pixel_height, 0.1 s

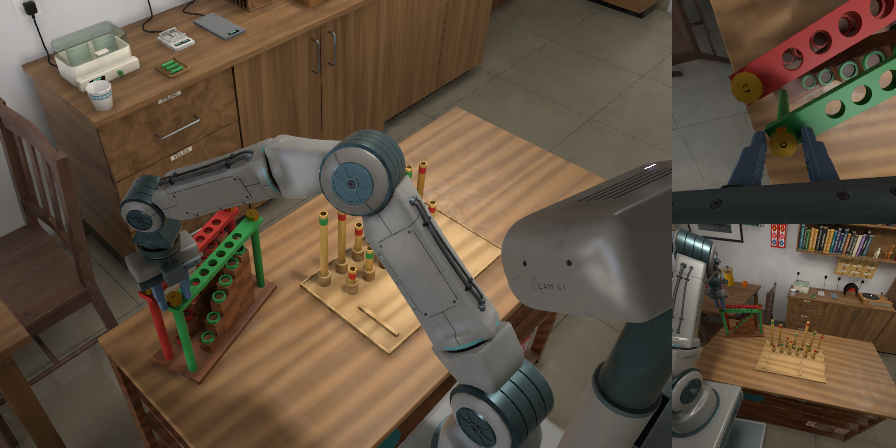R -287 882 735, 0 100 1, 80 0 59, 34. Base. Camera 1119, 0 69 72, 100 0 0

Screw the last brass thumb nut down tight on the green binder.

R173296236499464500500 B500500500
